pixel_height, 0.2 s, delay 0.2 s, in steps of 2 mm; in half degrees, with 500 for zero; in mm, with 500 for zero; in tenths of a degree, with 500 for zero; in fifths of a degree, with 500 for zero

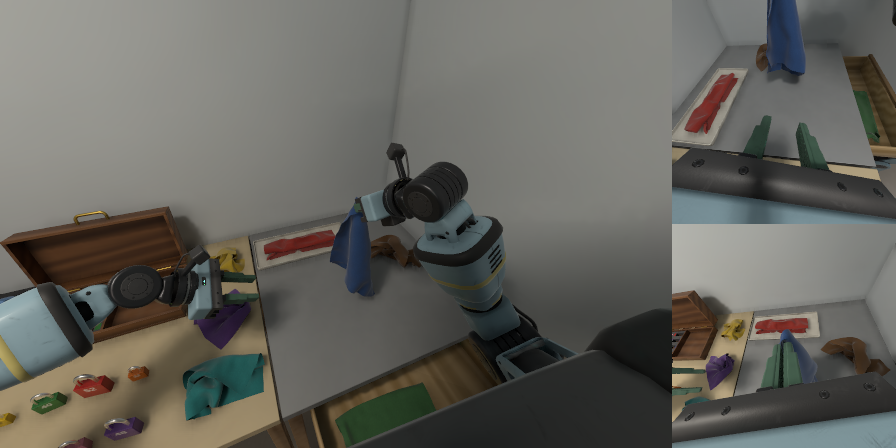R 57 308 470, -43 58 69, 85 1 53, 2. L -192 456 362, 72 55 43, 34 26 -90, 36. Base. Head -17 37. Camera 1457, 0 60 80, 100 0 0

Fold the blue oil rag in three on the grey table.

R339188595507500504501 L250287500 B500500500
